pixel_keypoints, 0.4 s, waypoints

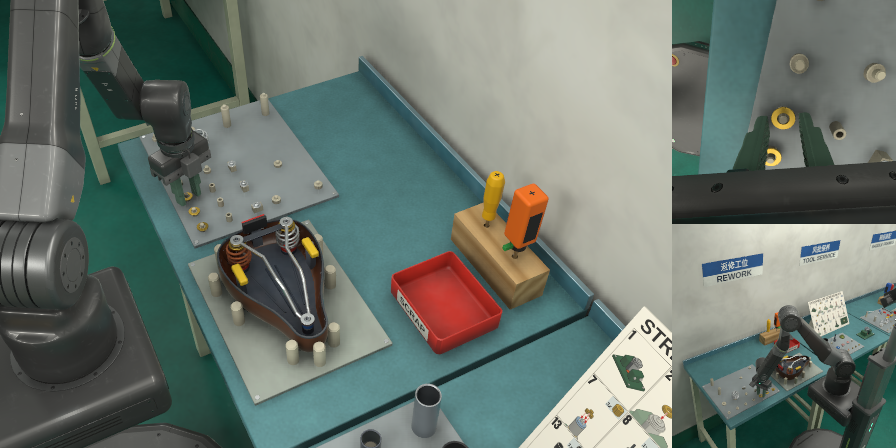R -296 -60 1437, 2 70 71, 68 -53 51, 28. Base. Camera 1002, -1 -70 -72

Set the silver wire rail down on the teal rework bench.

R340370486341449487361431487 B500500500
